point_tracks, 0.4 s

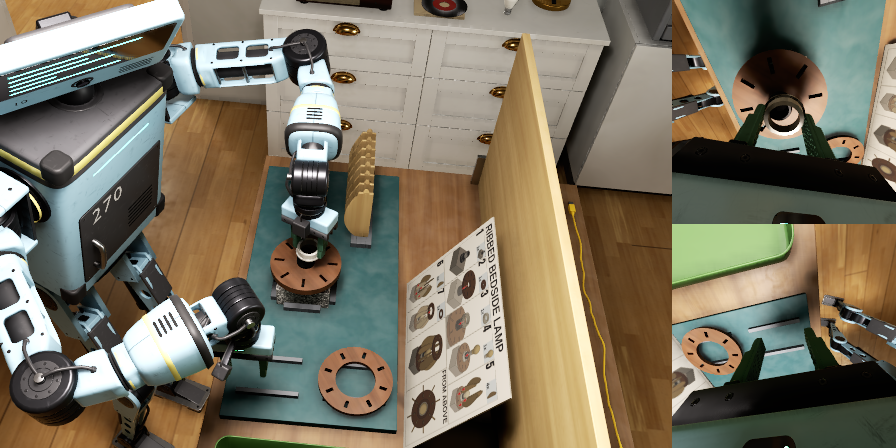R -170 272 1256, -4 66 75, -100 -8 1, 56. L -59 49 1459, -4 67 74, 87 39 -30, 51. Base. Camera 1282, 5 -67 -74
0: (240.5, 333.2, 1.166)
1: (264.8, 368.9, 1.255)
2: (224.8, 365.7, 1.256)
10: (308.8, 208.0, 1.370)
11: (322.1, 252.1, 1.448)
12: (294.3, 239.2, 1.469)
base: (0.000, 0.000, 0.000)

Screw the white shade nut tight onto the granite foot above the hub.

0: (240.7, 333.2, 1.166)
1: (264.9, 369.0, 1.255)
2: (224.9, 365.7, 1.256)
10: (305.2, 207.5, 1.370)
11: (317.7, 250.0, 1.452)
12: (291.3, 240.1, 1.467)
